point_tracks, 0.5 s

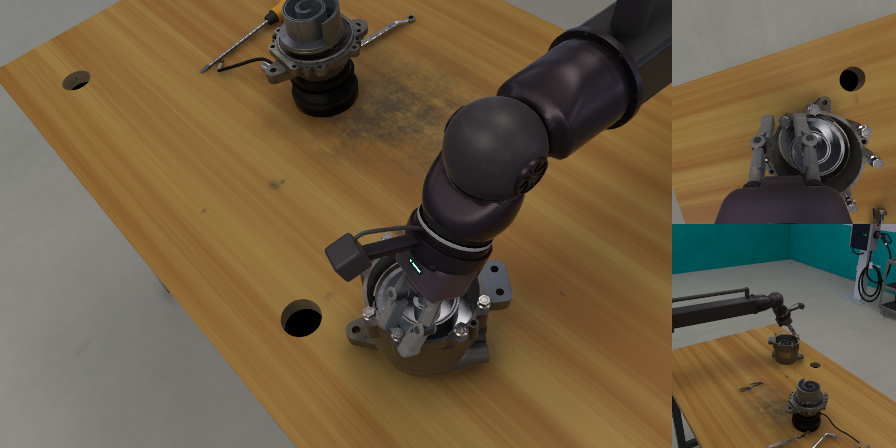R 59 96 547, -28 77 58, -46 -64 62, 22. Camera 628, -13 -58 -81
0: (452.1, 227.6, 0.477)
1: (412.4, 346.5, 0.534)
2: (388.1, 312.1, 0.560)

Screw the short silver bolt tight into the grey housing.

0: (452.5, 228.2, 0.477)
1: (408.9, 342.0, 0.537)
2: (392.1, 317.3, 0.556)
